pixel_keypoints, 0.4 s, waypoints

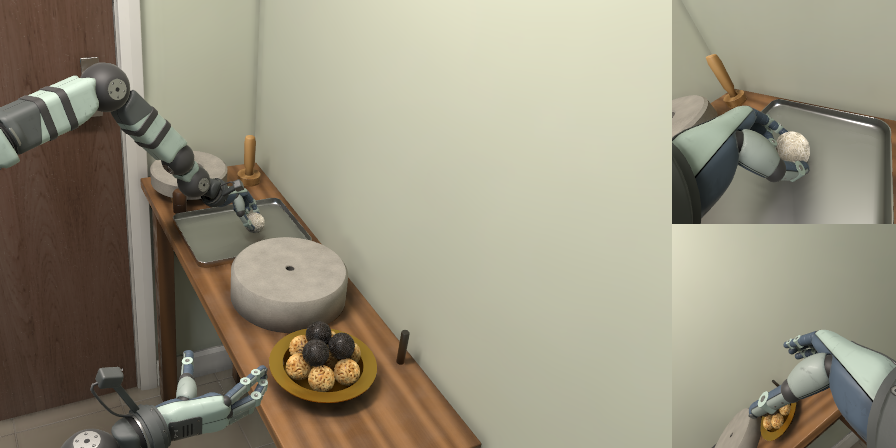R -144 184 982, 22 -54 81, 97 21 -12, 81, tips 13 -10 103, 18 89 104, 3 90 105, -11 90 102. L -191 -10 1776, 51 77 38, -16 51 -84, 29, tips 13 -9 104, 12 -65 105, 5 -37 60, -8 -34 54. Base. Camera 974, 9 -85 -52

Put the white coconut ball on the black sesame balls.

R354816500352696500425724500 L391417486417485490422474483t500493500i500505499m500500497r500500497 B500500500
